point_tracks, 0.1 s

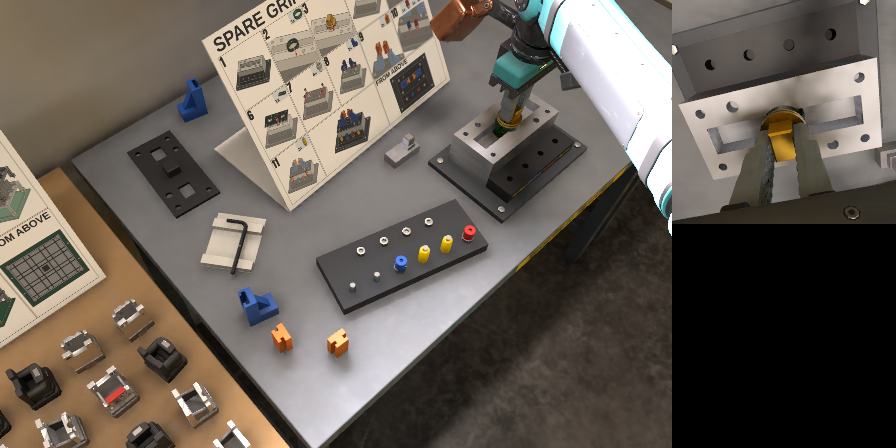R 284 -185 977, 0 55 84, -75 56 -36, 17. Camera 823, 0 -54 -84
0: (531.2, 49.6, 0.876)
1: (518.5, 102.4, 0.984)
2: (503.5, 113.7, 0.970)

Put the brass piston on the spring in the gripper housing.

0: (531.0, 50.1, 0.876)
1: (514.8, 105.6, 0.980)
2: (506.8, 111.6, 0.973)
